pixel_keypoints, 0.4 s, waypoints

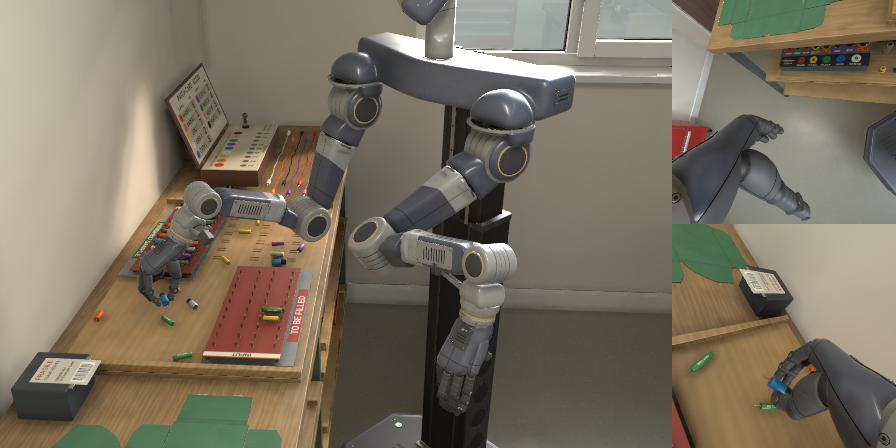R -383 162 1620, 1 89 45, -89 21 -40, 13, tips 15 32 124, 24 60 125, 7 60 125, -10 41 59, -22 41 53. L 233 276 1307, 33 69 65, 68 -65 34, 96, tips 15 12 123, 21 -106 124, 4 -106 125, -13 -107 122, -28 -104 102. Base. Camera 965, -1 -90 -44

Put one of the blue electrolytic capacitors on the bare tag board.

R349545486358614486352619486t501505498i499497499m500498499r500500501l500500500 B500500500
